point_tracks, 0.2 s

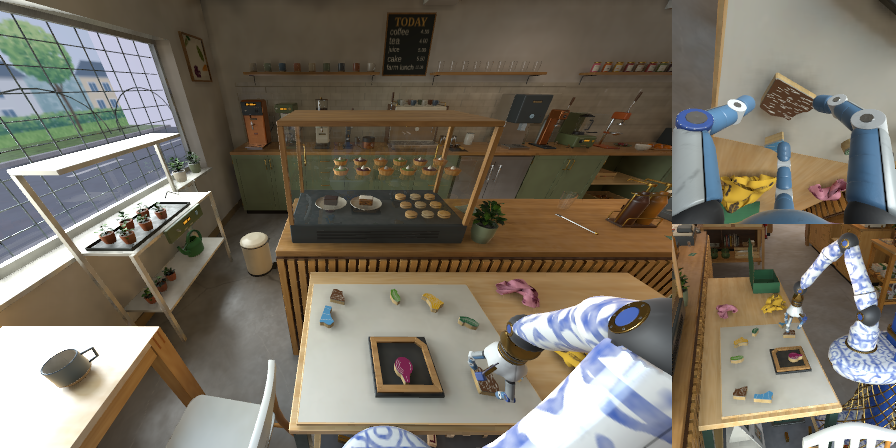R 449 434 642, 12 79 61, 10 -62 78, 73, tips 0 -44 146, 38 22 147, -38 22 147. Base. Camera 1581, 0 -85 -52
0: (506.2, 356.9, 0.569)
1: (499.2, 394.2, 0.606)
2: (484.9, 357.0, 0.678)
3: (0.000, -0.044, 0.146)
4: (0.038, 0.022, 0.147)
5: (-0.038, 0.022, 0.147)
base: (0.000, 0.000, 0.000)

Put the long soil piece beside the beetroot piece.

0: (504.4, 356.5, 0.585)
1: (495.7, 396.8, 0.612)
2: (481.6, 361.4, 0.688)
3: (0.000, -0.043, 0.146)
4: (0.037, 0.022, 0.147)
5: (-0.037, 0.022, 0.147)
